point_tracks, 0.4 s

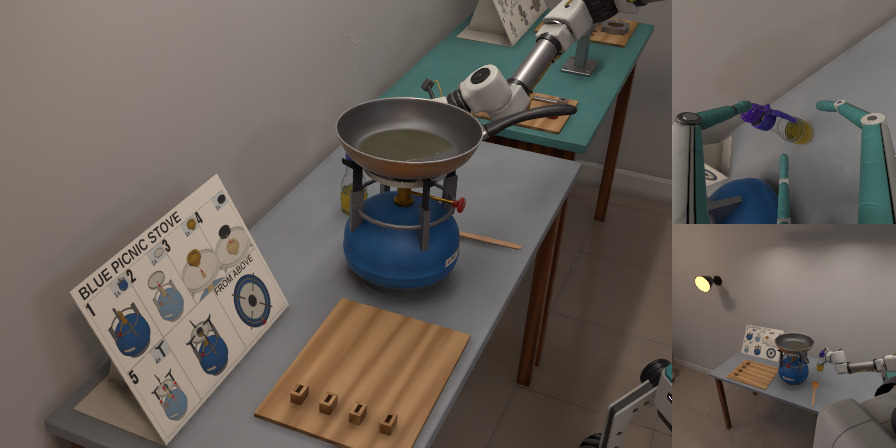R 89 -166 2025, -82 44 36, 57 62 54, 110, tips 0 -62 199, 53 31 199, -53 30 199. Base. Camera 1089, 1 -85 -53
0: (419.5, 124.5, 1.982)
1: (358.4, 130.5, 1.990)
2: (389.5, 168.6, 2.060)
3: (0.000, -0.062, 0.199)
4: (0.053, 0.031, 0.199)
5: (-0.053, 0.030, 0.199)
base: (0.000, 0.000, 0.000)

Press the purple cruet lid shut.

0: (416.5, 127.6, 1.975)
1: (355.1, 133.6, 1.984)
2: (386.5, 171.7, 2.054)
4: (0.053, 0.031, 0.200)
5: (-0.053, 0.031, 0.200)
